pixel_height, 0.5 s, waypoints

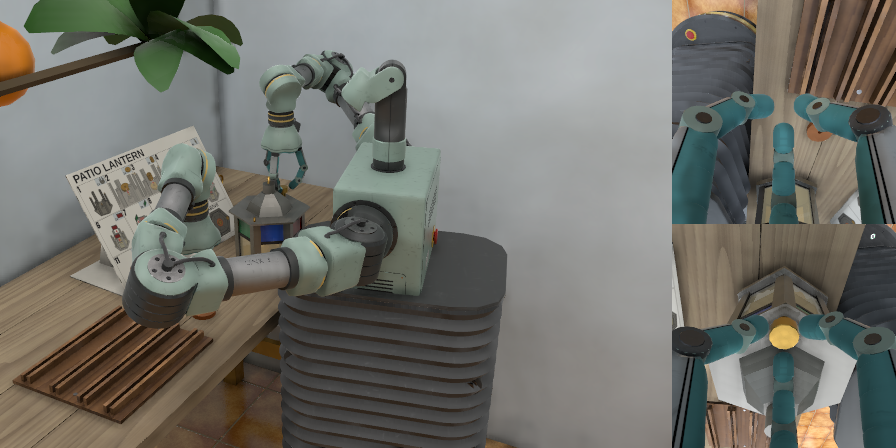R -119 659 1610, 0 100 0, 67 0 -75, 29, tips 0 -22 146, 19 11 146, -20 11 146. L -250 695 1184, 0 100 0, -97 0 -22, 19, tips 0 18 146, 15 -9 146, -14 -9 147. Base. Camera 854, 1 43 90, 100 -1 0

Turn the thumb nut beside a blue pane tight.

R282183196500351500501t500501500i500500500m500500500 L197287159500500500501t500500500i500500500m500500500 B500500501
